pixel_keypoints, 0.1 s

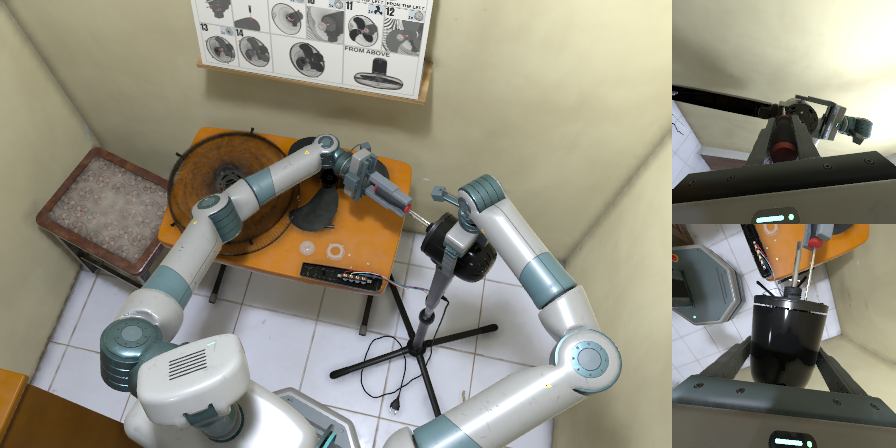R 287 65 1377, 6 44 89, 67 -68 29, 108. L 166 -44 1499, 74 56 -37, 17 -69 -70, 30. Base. Camera 2259, -3 -44 -90

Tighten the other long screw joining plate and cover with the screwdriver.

R633506500610568501642514499 L528431501567465509564475493 B500500500
